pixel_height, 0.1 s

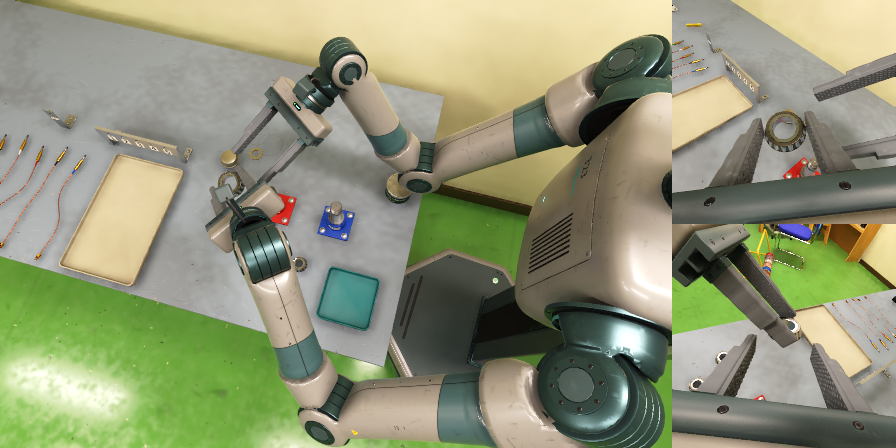R -168 719 390, -69 55 -47, -63 -16 76, 72. L -213 731 355, -40 57 72, 77 -21 60, 55. Camera 1000, 0 94 34, 100 0 0

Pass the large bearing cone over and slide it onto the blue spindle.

R242173265500501500500 L228182269500500500490
